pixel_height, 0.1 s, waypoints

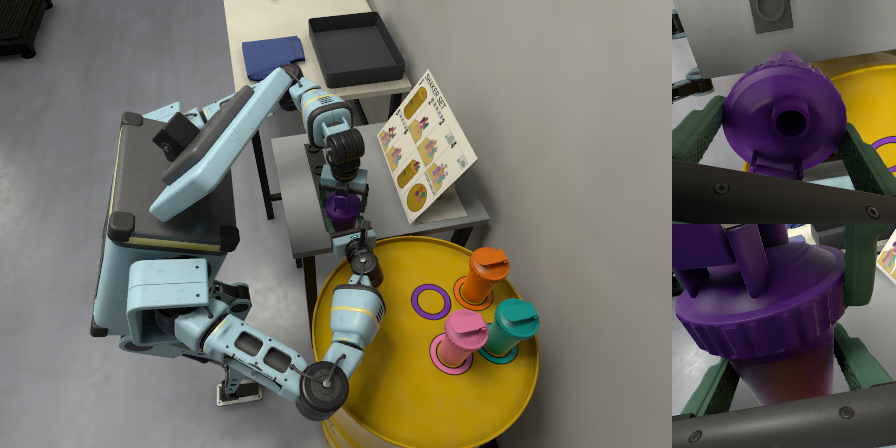R 25 943 718, -27 22 94, 96 0 28, 74. L 25 882 718, 0 100 -2, 99 0 -17, 95. Base. Camera 1078, 1 80 60, 100 -1 0

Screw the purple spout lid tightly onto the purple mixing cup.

R342217136501494501490 L343204194501579498491 B500500500
